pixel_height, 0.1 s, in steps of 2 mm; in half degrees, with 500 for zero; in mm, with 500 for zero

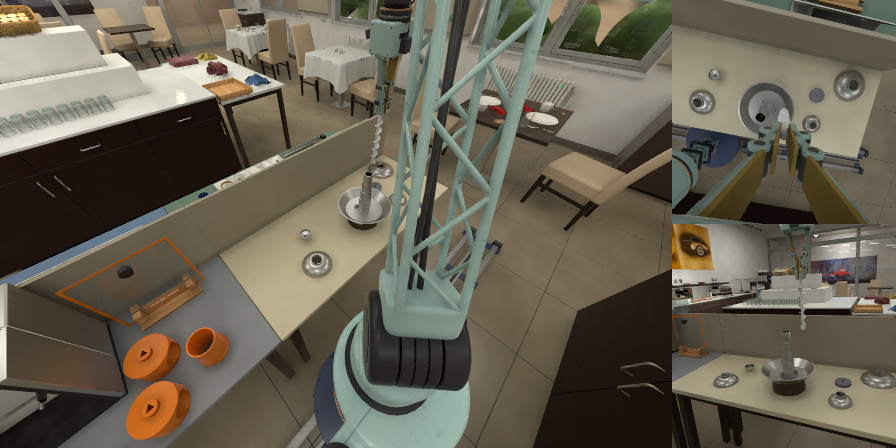R 166 338 859, 0 100 2, 67 -2 74, 11. Camera 1628, 0 76 66, 100 0 0

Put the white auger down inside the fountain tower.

R379104657497497500489
